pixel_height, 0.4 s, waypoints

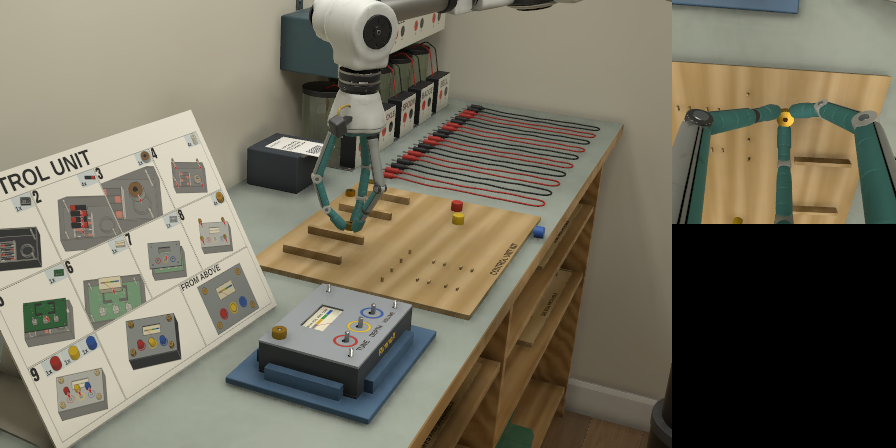R 47 521 1298, 0 100 0, -63 0 77, 12, tips 0 -10 199, 10 7 199, -12 7 199. Base. Camera 616, 2 37 93, 100 -5 0

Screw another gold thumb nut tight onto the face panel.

R334248093500398500488t500509497i486493495m515491494 B500500500
